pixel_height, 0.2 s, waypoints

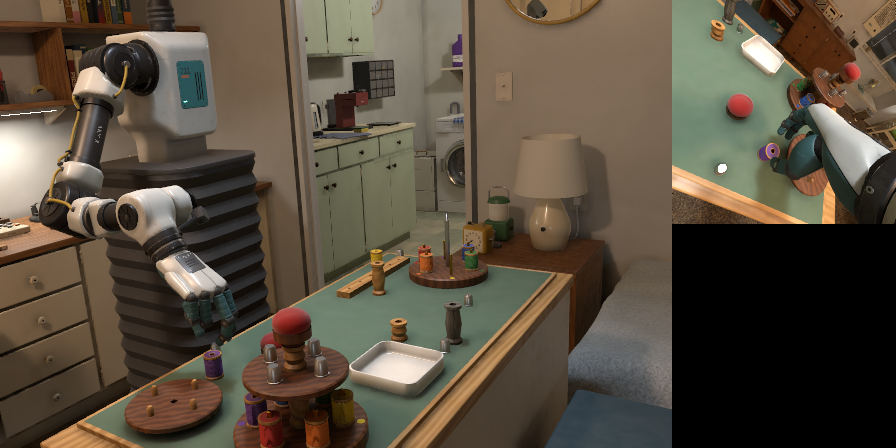R -230 392 925, 0 100 0, 83 0 -56, 38, tips 15 20 125, 24 73 126, 6 73 126, -10 40 66, -22 39 60. Base. Camera 479, -2 24 97, 100 7 0

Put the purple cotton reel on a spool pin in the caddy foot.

R211336079499501499501t500500500i500500500m500500500r500500499l500500500 B500500500
